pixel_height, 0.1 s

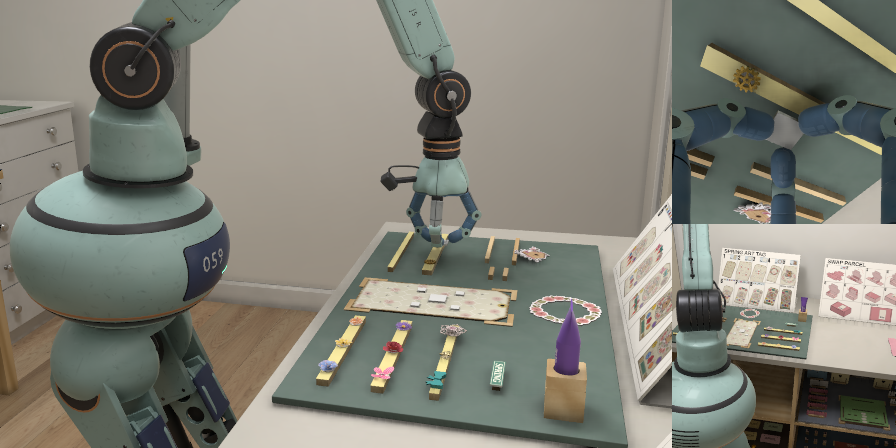R 166 402 1164, 1 100 1, 28 -1 96, 23, tips 0 -16 132, 18 9 133, -19 11 133. Base. Camera 446, -1 30 95, 100 2 0

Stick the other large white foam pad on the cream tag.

R439251045499500500485t500501500i496499498m504498498 B500500500
